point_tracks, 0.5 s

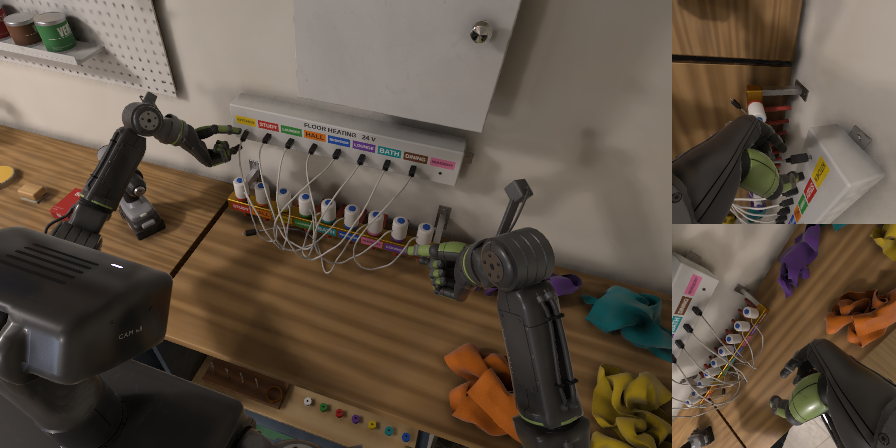R 139 54 737, -74 -9 67, 59 41 70, 16, tips 15 25 124, 15 69 125, 6 43 74, -10 40 66, -22 39 59. L -240 -204 1068, 90 -25 36, 10 -68 -73, 17, tips 15 -25 125, 15 -72 124, 7 -44 74, -10 -41 65, -22 -39 59. Base. Camera 875, 1 -70 -72
0: (488.5, 266.5, 0.656)
1: (413.7, 251.4, 0.724)
2: (423.6, 259.2, 0.750)
3: (0.015, 0.025, 0.124)
4: (0.015, 0.069, 0.125)
5: (0.006, 0.043, 0.074)
6: (-0.010, 0.040, 0.066)
7: (-0.022, 0.039, 0.059)
10: (184.5, 147.6, 1.025)
11: (234.8, 131.9, 1.054)
12: (235.8, 144.5, 1.081)
13: (0.015, -0.025, 0.125)
14: (0.015, -0.072, 0.124)
15: (0.007, -0.044, 0.074)
16: (-0.010, -0.041, 0.065)
17: (-0.022, -0.039, 0.059)
base: (0.000, 0.000, 0.000)

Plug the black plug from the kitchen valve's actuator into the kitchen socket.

0: (488.5, 266.5, 0.657)
1: (413.7, 251.5, 0.725)
2: (423.4, 259.2, 0.750)
3: (0.014, 0.025, 0.124)
7: (-0.021, 0.039, 0.059)
10: (185.6, 146.8, 1.028)
11: (235.8, 131.4, 1.058)
12: (236.7, 143.5, 1.084)
13: (0.015, -0.026, 0.125)
14: (0.015, -0.069, 0.125)
15: (0.007, -0.044, 0.073)
16: (-0.010, -0.040, 0.065)
17: (-0.021, -0.039, 0.059)
